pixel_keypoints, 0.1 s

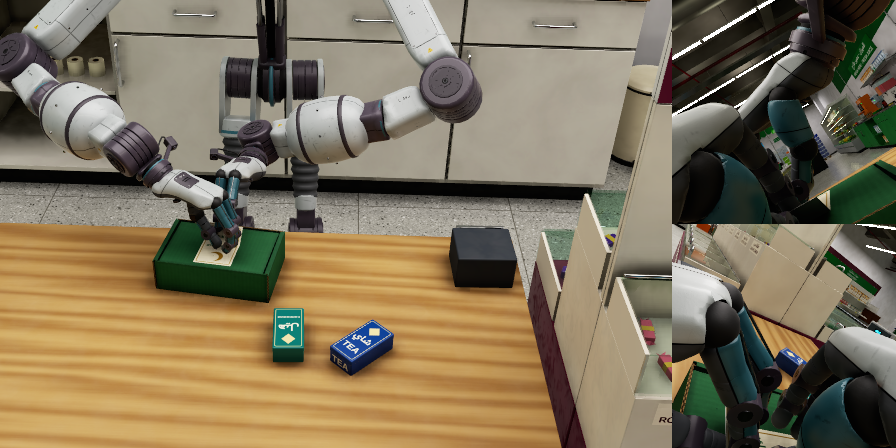R -228 32 1779, 30 85 43, 81 1 -58, 17, tips 22 41 153, 30 78 155, 6 78 154. L -230 0 1828, -14 96 -24, 6 25 97, 0, tips 22 -49 152, 29 -65 154, 6 -66 154. Base. Camera 1152, 2 -82 -58

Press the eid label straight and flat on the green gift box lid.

R365450502379526503395527501t499494501i500500500m500500500 L397417499389502499387498499t500498500i500502500m500501500 B500500500
